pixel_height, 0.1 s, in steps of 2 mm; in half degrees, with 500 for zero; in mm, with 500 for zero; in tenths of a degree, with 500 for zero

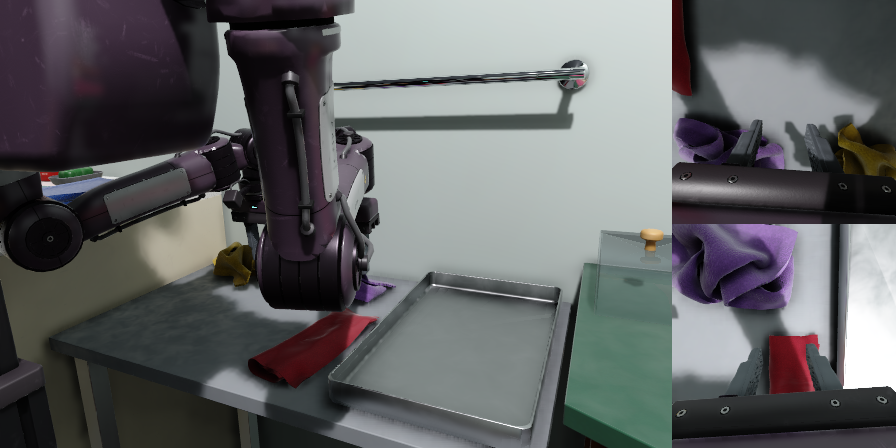R 11 287 836, 6 99 13, 90 0 -44, 48. L -139 287 913, 6 99 12, -89 0 45, 47. Base. Camera 1104, -1 25 97, 100 4 0

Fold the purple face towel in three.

R357259408501501500500 L280249408501500499500 B500500500
